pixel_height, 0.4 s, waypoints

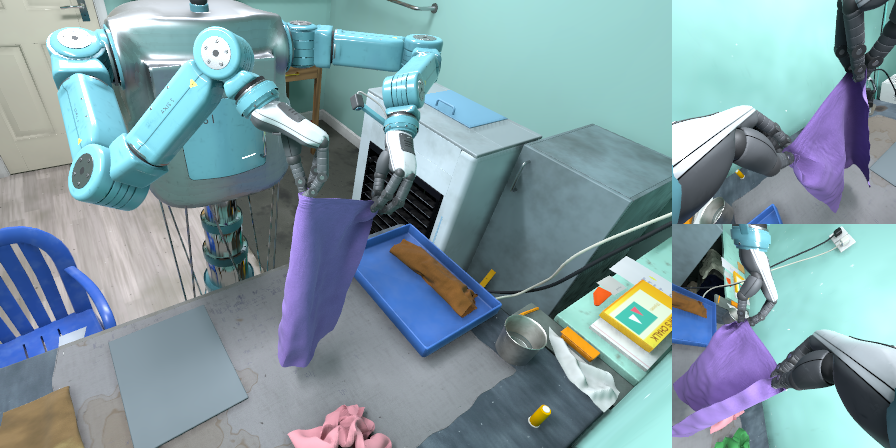R -15 347 496, 10 95 -29, 96 -17 -22, 0, tips 16 43 125, 23 50 126, 6 49 126. L 114 416 567, -33 91 -26, -37 13 92, 0, tips 14 -45 122, 23 -55 124, 4 -55 125. Base. Camera 814, 6 64 77, 100 -9 0

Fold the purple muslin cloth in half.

R305189468500500500501t502528488i496482491m498490494 L363222360488495532501t503484493i497512495m500506497
